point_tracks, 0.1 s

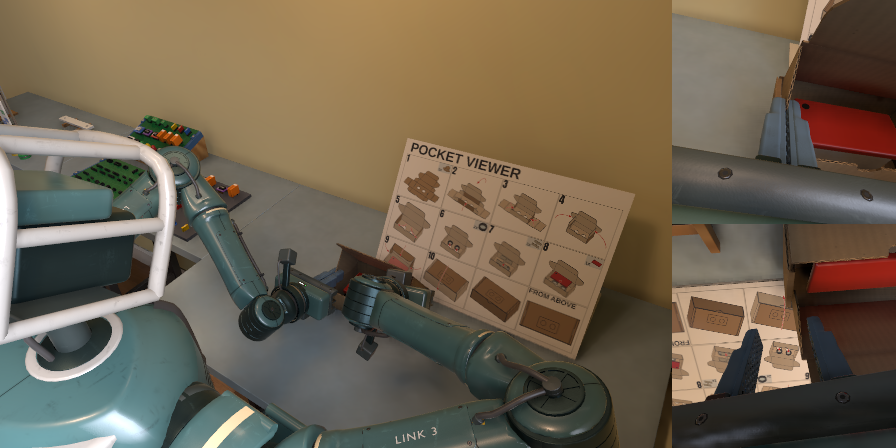R 136 127 879, 44 9 89, -88 -14 45, 42. L 0 101 990, 59 -27 76, 80 33 -51, 1. Base. Camera 744, -7 -80 -60
0: (388.8, 298.0, 0.772)
1: (429.7, 299.0, 0.865)
2: (396.2, 291.6, 0.893)
10: (295.4, 297.2, 0.898)
11: (339.2, 276.3, 0.984)
12: (330.8, 272.3, 0.995)
base: (0.000, 0.000, 0.000)

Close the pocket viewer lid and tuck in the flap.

0: (406.6, 287.5, 0.745)
1: (440.6, 291.2, 0.844)
2: (404.4, 292.7, 0.865)
10: (295.4, 297.1, 0.899)
11: (339.1, 276.8, 0.986)
12: (330.6, 272.7, 0.996)
